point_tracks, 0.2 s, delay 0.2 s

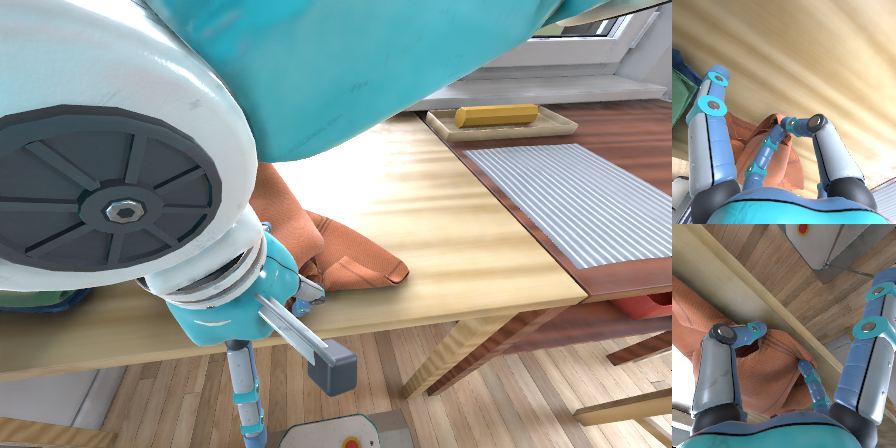R -73 90 245, -3 55 83, -99 9 -9, 54, tips 0 -34 123, 97 0 108, 0 34 123, -95 0 110. L -143 -143 375, 0 71 71, 12 -70 70, 0, tips 0 4 120, 76 0 122, 0 -5 118, -78 0 121. Base. Head -8 45. Camera 253, 0 -71 -71
0: (219.4, 262.0, 0.145)
1: (299.7, 306.6, 0.248)
2: (225.7, 315.6, 0.241)
3: (0.000, -0.034, 0.123)
4: (0.097, 0.000, 0.108)
5: (0.000, 0.034, 0.123)
6: (-0.095, 0.000, 0.110)
10: (216.9, 34.6, 0.291)
11: (245.7, 128.7, 0.383)
12: (240.8, 134.3, 0.368)
13: (0.000, 0.004, 0.120)
14: (0.076, 0.000, 0.122)
15: (0.000, -0.005, 0.118)
16: (-0.078, 0.000, 0.121)
base: (0.000, 0.000, 0.000)
head: (-0.140, 0.785)

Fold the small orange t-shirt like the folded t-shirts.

0: (221.7, 266.1, 0.148)
1: (300.3, 308.6, 0.251)
2: (227.1, 317.6, 0.244)
5: (0.000, 0.033, 0.123)
6: (-0.096, 0.000, 0.108)
13: (0.000, -0.018, 0.100)
15: (0.000, 0.024, 0.090)
head: (-0.142, 0.783)
